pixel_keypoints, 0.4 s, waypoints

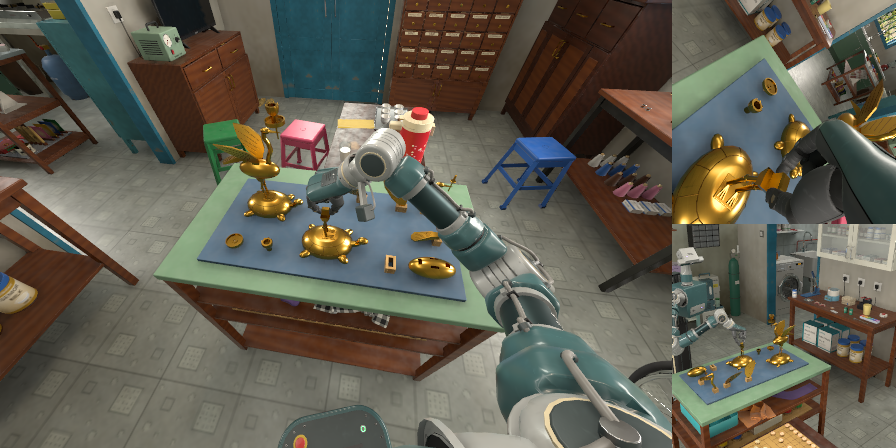R -24 -34 595, 3 41 91, -99 -8 6, 5, tips 17 34 124, 17 63 125, 6 45 63, -10 43 56, -22 42 51. Base. Camera 585, 0 -65 -76

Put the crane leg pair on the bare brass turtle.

R486439504495479503483478503t500498500i500502500m500500500r500499500l500500500 B500500500
